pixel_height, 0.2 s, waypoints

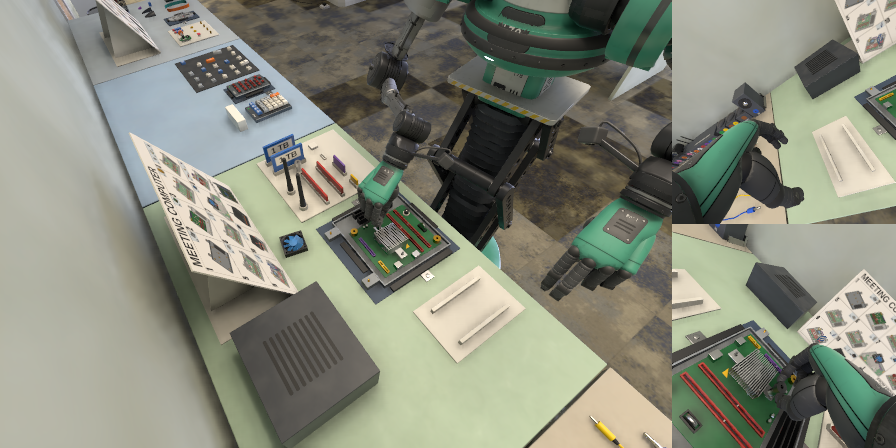R 72 648 516, -5 100 -6, -66 -7 -74, 4, tips 11 33 124, 19 60 125, 6 45 70, -10 42 62, -21 41 56. L 337 491 274, -1 100 0, 73 0 68, 68, tips 15 -5 125, 23 -88 126, 6 -89 126, -10 -40 66, -21 -39 59. Base. Camera 703, -4 79 61, 100 5 0

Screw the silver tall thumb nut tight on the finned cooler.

R378218055500500500496t507511496i499490496m500500500l500500500 L565270212500500500499t500500500i500500500m500500500r500500500l500500499 B500500500
